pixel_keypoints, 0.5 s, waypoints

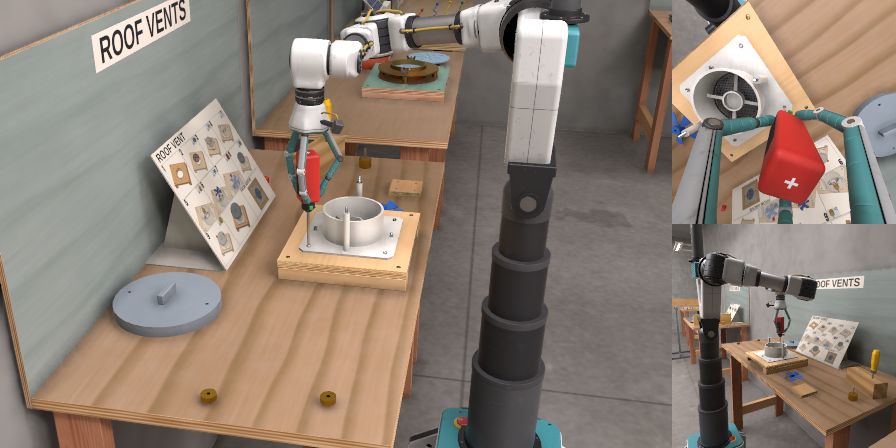R -57 -65 1676, -2 90 43, -97 9 -24, 37, tips 0 -21 196, 26 11 198, -21 16 198. Base. Camera 850, 0 -90 -43

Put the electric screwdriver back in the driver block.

R472361498488439500456444495t500528491i432480460m564465456
